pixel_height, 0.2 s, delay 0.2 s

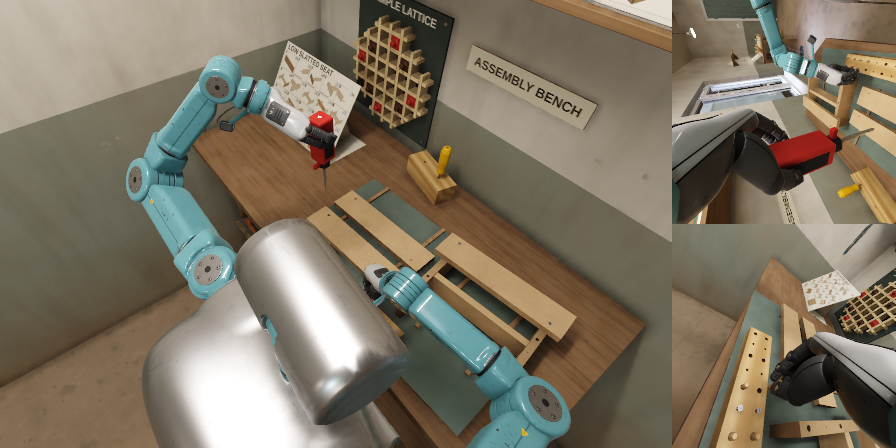R 90 852 483, 0 100 0, -27 0 96, 0, tips 15 39 124, 24 52 125, 6 53 125. L -34 509 677, 60 62 51, -65 0 76, 36, tips 16 -21 124, 24 -72 126, 6 -71 125. Base. Camera 959, 0 77 64, 100 0 0

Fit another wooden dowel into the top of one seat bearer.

R402290162499502500501t500502499i499499499m500499500 L320132452500500500485t504464487i498520494m499518493 B500500500
